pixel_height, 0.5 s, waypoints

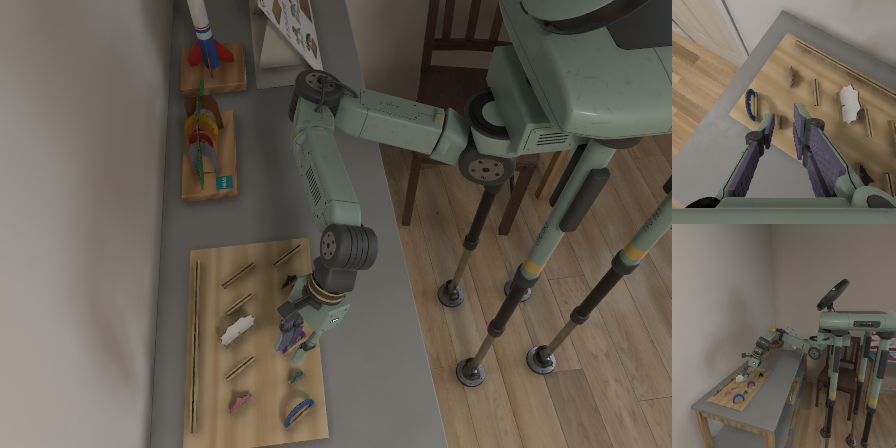R -97 922 343, -40 86 -32, -62 0 78, 24. Base. Camera 1065, -2 84 55, 100 2 0

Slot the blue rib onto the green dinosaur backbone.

R308385122499494501500 B500500500
